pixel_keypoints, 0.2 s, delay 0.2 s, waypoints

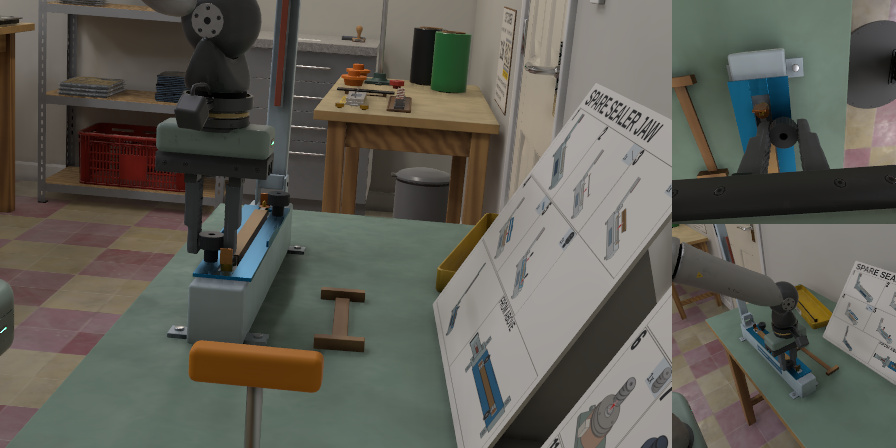R -126 18 1068, -7 97 24, -99 -9 7, 25. Base. Camera 360, 7 -97 -23

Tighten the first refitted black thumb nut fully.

R381353499385529499366525498 B500500500
